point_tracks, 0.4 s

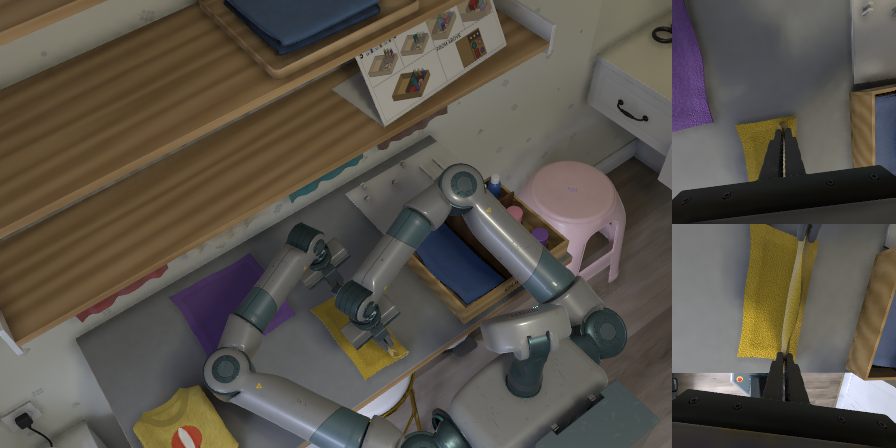R 121 287 1718, 31 48 82, 77 -64 9, 4. L 10 162 1832, 30 47 83, 77 -64 8, 4. Base. Camera 1588, -8 -62 -78
0: (372.0, 324.0, 1.619)
1: (381.2, 345.4, 1.716)
2: (388.9, 338.7, 1.719)
10: (324.2, 266.3, 1.732)
11: (342.5, 282.9, 1.833)
12: (335.3, 289.0, 1.831)
base: (0.000, 0.000, 0.000)

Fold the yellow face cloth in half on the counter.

0: (359.2, 338.3, 1.627)
1: (372.7, 355.5, 1.726)
2: (378.8, 350.0, 1.727)
10: (312.2, 279.6, 1.741)
11: (333.0, 293.6, 1.841)
12: (327.2, 298.8, 1.840)
